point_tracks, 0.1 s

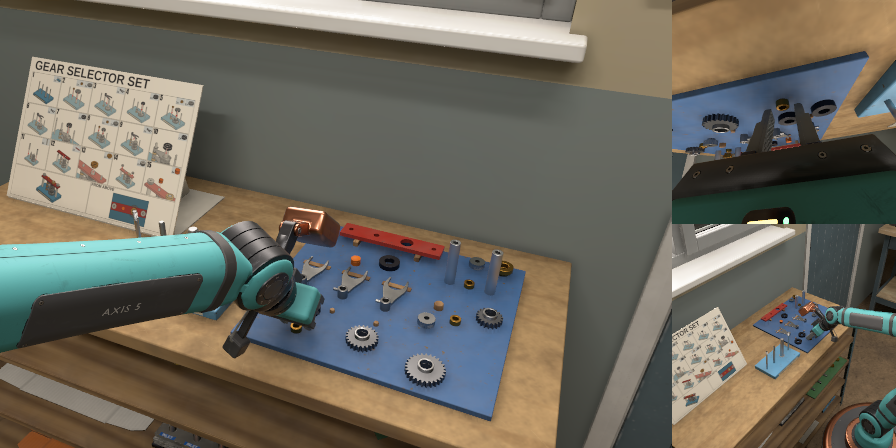R -60 145 886, 19 43 88, -93 -21 30, 29. Base. Camera 619, 3 -85 -52
0: (273.4, 292.4, 0.780)
1: (310.5, 321.8, 0.878)
2: (281.3, 313.4, 0.893)
base: (0.000, 0.000, 0.000)

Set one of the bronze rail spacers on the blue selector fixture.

0: (273.8, 296.5, 0.783)
1: (310.8, 325.4, 0.882)
2: (281.7, 317.0, 0.897)
